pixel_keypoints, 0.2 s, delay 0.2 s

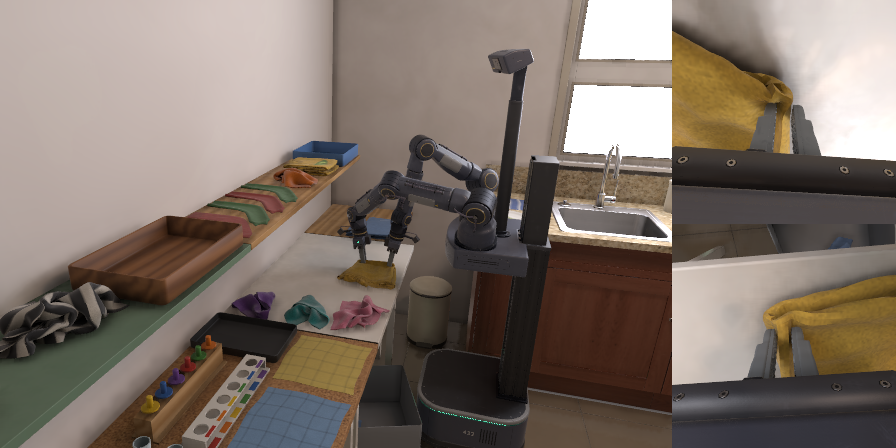R 243 174 2219, -18 91 37, -26 31 -91, 15. L 126 163 2248, 15 95 28, 26 -31 91, 15. Base. Camera 1670, 1 -94 -33

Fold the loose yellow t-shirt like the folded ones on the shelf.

R559520500553553503552559497 L523515500527548503526555497 B500500500
